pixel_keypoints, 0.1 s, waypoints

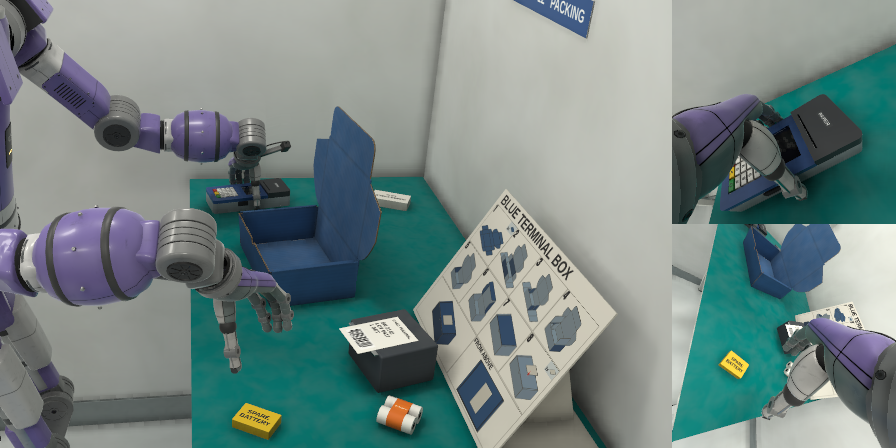R -115 164 1067, 17 92 35, 39 -39 84, 88, tips 15 -4 125, 21 98 125, 4 99 125, -13 99 122. L -213 -75 1917, 2 87 49, 37 45 -81, 96, tips 15 9 123, 21 -105 124, 4 -103 125, -13 -104 122. Base. Camera 1646, 6 -89 -45

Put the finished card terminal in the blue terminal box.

R398559500399705502434647499t500500500i500500501m500500500r500500500 L411388500420468502408442498t500495501i500508501m500508500r500508500 B501500500
